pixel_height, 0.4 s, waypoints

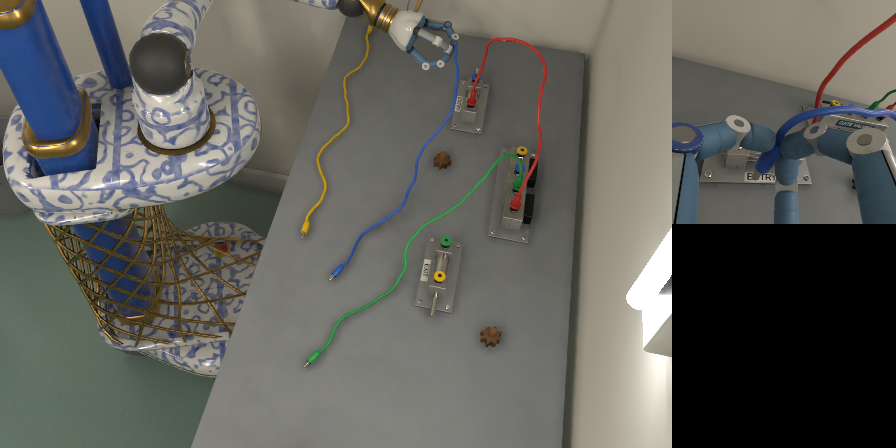R 255 1044 1192, 87 22 -44, -48 15 -87, 4, tips 0 -16 132, 4 4 131, -6 6 131. Base. Camera 1174, 0 82 58, 100 0 0

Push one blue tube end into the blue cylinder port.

R476051134470474485497t500514490i483490484m516489486 B500500500
